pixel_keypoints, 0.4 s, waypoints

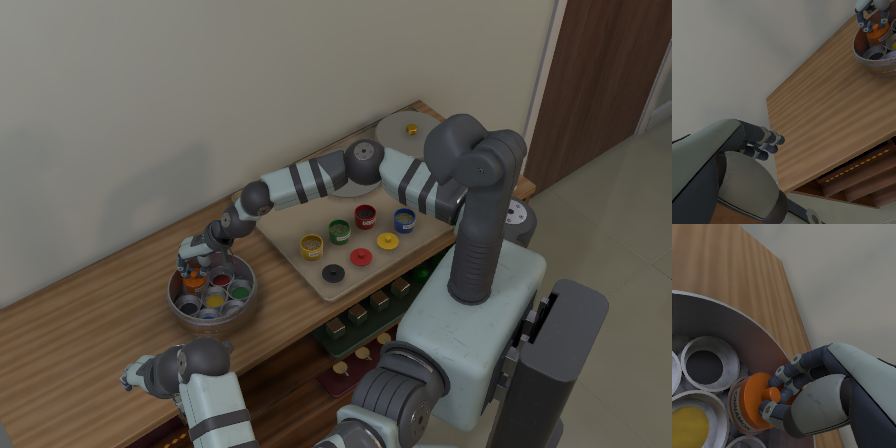R -306 106 1608, -7 67 73, -99 -15 4, 11, tips 15 29 104, 21 55 106, 5 51 105, -9 36 47. L -286 275 1202, 0 68 73, 82 42 -40, 81, tips 13 10 103, 18 -89 104, 3 -89 105, -11 -90 102. Base. Camera 1310, 0 -68 -73

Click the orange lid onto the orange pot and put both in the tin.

R356514497370571497350565497t497489501i500501500m501507501r500498506 L311689500
